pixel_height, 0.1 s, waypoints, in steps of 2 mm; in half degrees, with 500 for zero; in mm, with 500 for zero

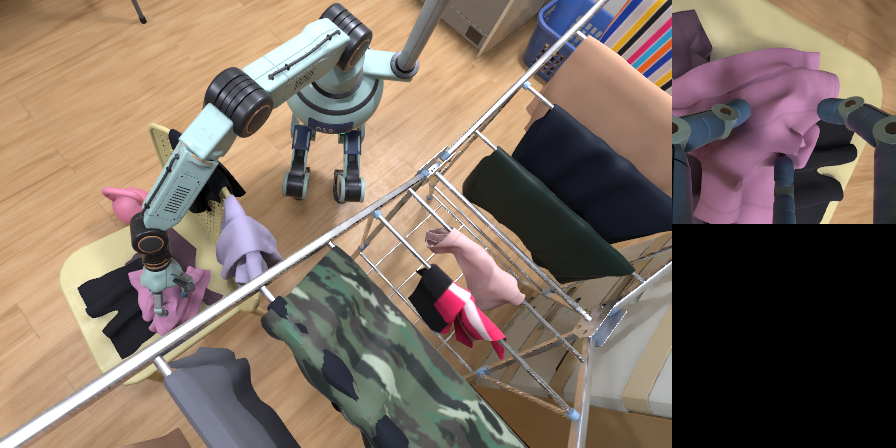R -345 1011 134, -6 89 -46, -85 -28 -44, 60, tips 0 -38 147, 33 19 146, -32 19 146. Camera 1552, 10 94 34, 99 -10 0

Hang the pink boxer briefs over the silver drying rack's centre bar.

R173300261500500499501t500500500i501500500m499501500
